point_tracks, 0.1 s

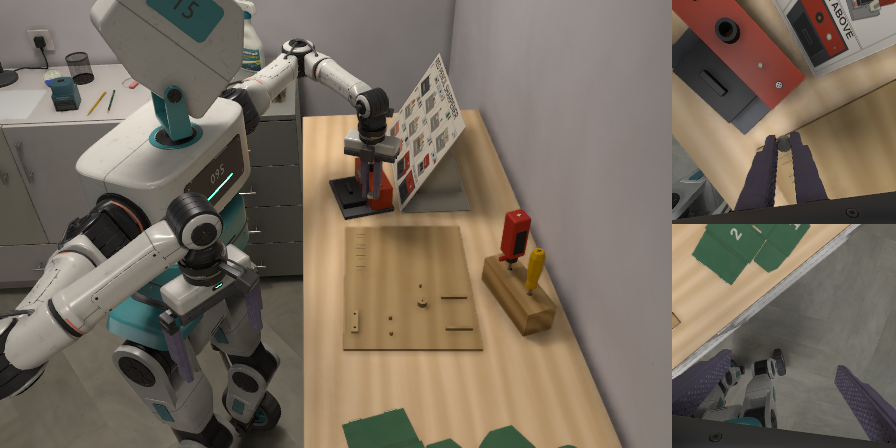R -181 194 1012, 3 77 64, -69 48 -54, 128. L 90 -80 1640, 2 77 63, 93 21 -29, 17. Base. Camera 1094, -3 -77 -64
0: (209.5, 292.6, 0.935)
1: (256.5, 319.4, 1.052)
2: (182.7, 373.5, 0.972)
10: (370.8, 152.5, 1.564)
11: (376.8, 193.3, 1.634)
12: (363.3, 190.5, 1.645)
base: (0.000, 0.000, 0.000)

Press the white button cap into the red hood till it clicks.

0: (209.7, 292.8, 0.935)
1: (256.6, 319.6, 1.052)
2: (182.8, 373.6, 0.972)
10: (374.0, 141.0, 1.592)
11: (378.8, 180.4, 1.667)
12: (367.9, 179.3, 1.672)
